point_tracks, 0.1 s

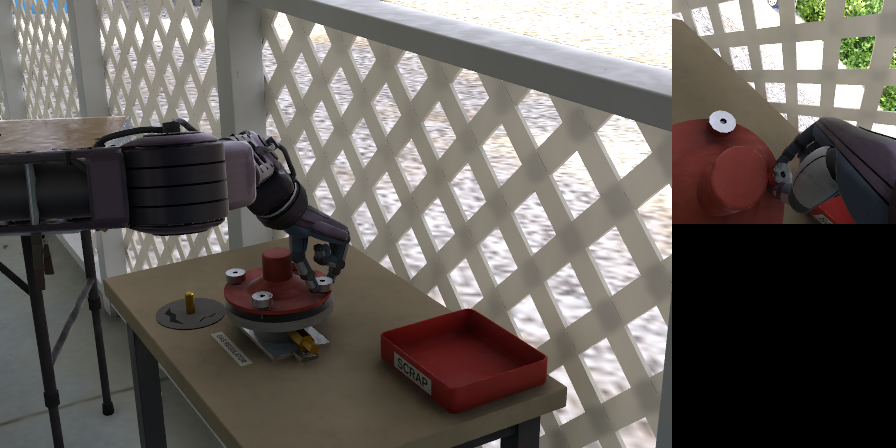R -21 71 1275, 4 93 37, 86 -22 46, 7, tips 5 27 103, 14 55 104, 5 37 53, -8 34 48, -18 33 44. Base. Camera 613, -3 -93 -36
0: (314.7, 189.6, 1.230)
1: (309.6, 281.3, 1.268)
2: (327.9, 276.2, 1.281)
3: (0.005, 0.027, 0.103)
4: (0.014, 0.055, 0.104)
5: (0.005, 0.037, 0.053)
6: (-0.008, 0.034, 0.048)
7: (-0.018, 0.033, 0.044)
base: (0.000, 0.000, 0.000)

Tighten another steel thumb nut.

0: (316.5, 188.9, 1.229)
1: (312.9, 279.8, 1.270)
2: (327.6, 276.9, 1.277)
3: (0.020, 0.065, 0.079)
4: (0.021, 0.016, 0.080)
6: (-0.009, 0.035, 0.047)
7: (-0.017, 0.034, 0.044)
